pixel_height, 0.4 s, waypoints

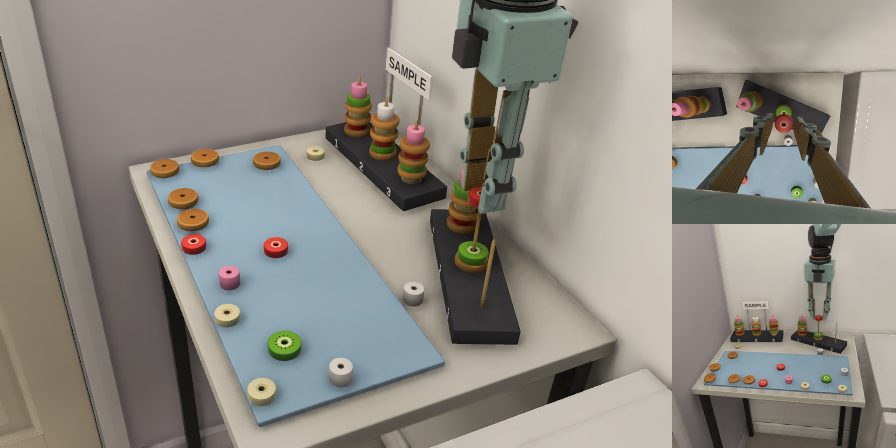R 203 501 793, 0 100 0, 26 0 -97, 43. Camera 659, 1 58 81, 100 -2 0

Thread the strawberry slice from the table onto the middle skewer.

R486169178500500500473
